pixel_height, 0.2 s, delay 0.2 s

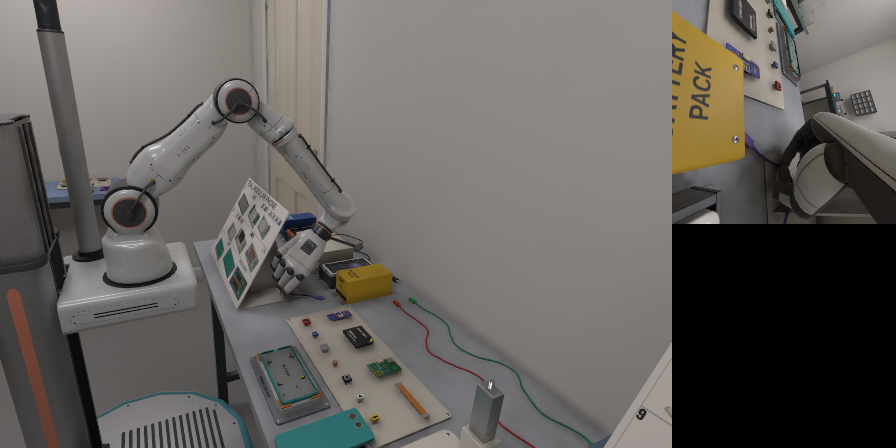R -126 582 1022, -46 87 18, -35 1 -93, 0, tips 25 56 155, 27 74 157, 9 63 92, -14 60 82, -30 59 74. Base. Camera 590, 1 33 94, 100 -4 0

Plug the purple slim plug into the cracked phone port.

R284292008500500500500t500503499i501496498m500500501r500499500l500500500 B500500500
